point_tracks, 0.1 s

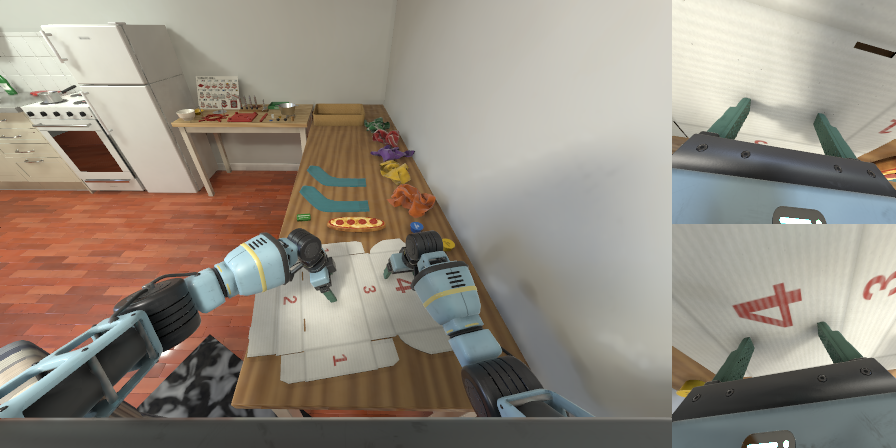R 216 165 753, -4 53 85, -99 10 -11, 90. L -17 194 719, 32 68 66, -14 -66 74, 89. Base. Head 0 41. Camera 638, 0 -75 -66
0: (411.3, 258.0, 0.652)
1: (415.1, 270.4, 0.759)
2: (383.7, 274.3, 0.747)
10: (315.6, 262.7, 0.640)
11: (327.7, 269.9, 0.760)
12: (332.0, 299.4, 0.679)
base: (0.000, 0.000, 0.000)
head: (-0.001, 0.720)

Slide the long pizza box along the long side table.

0: (407.1, 269.5, 0.629)
1: (412.5, 281.8, 0.734)
2: (379.4, 284.7, 0.725)
10: (307.6, 271.8, 0.626)
11: (321.5, 277.9, 0.745)
12: (323.8, 309.3, 0.664)
head: (-0.002, 0.722)
